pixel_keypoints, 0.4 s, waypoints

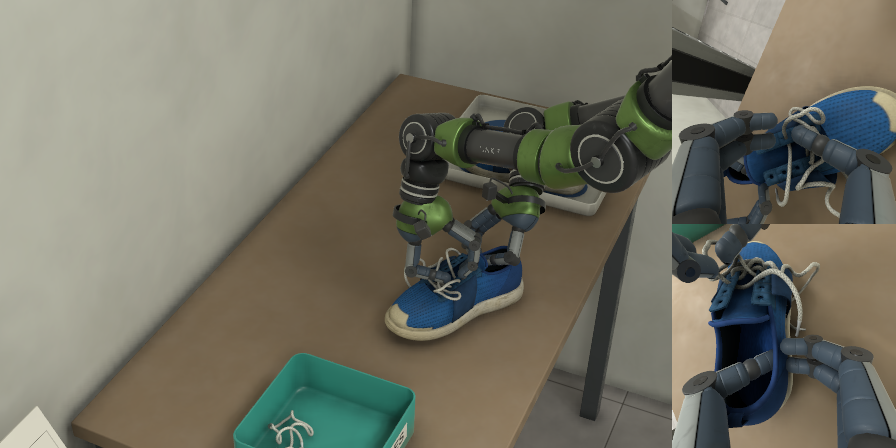R 236 64 1877, -57 80 18, -49 -50 72, 1, tips 0 -11 128, 12 5 130, -12 8 131. L 193 88 1778, 48 86 18, -86 42 30, 14, tips 0 16 129, 12 -15 131, -12 -15 131. Base. Camera 1213, -1 -81 -59

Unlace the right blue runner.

R683475502642564503637557501t500515490i500490494m500486491 L588495502613598502634584501t500501500i500499500m500499500 B500500500
